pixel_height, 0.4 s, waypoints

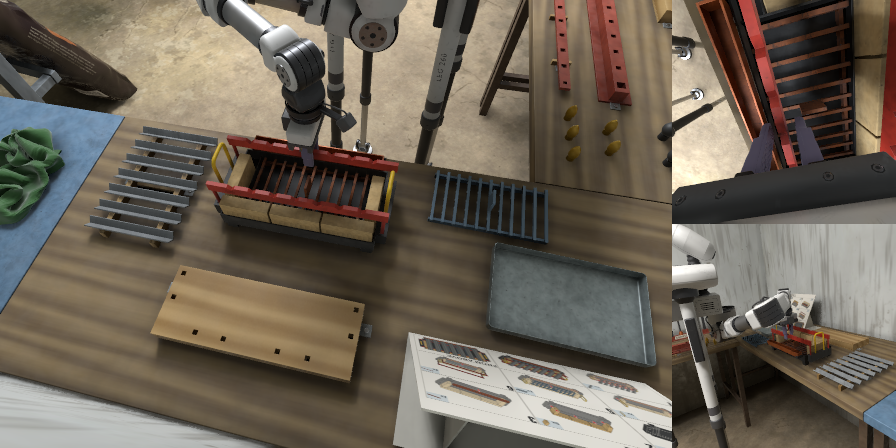R -71 656 523, -1 100 0, -23 0 -97, 28. Base. Camera 770, -2 88 48, 100 3 0

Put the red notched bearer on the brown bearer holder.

R310155108500500500472 B500500500
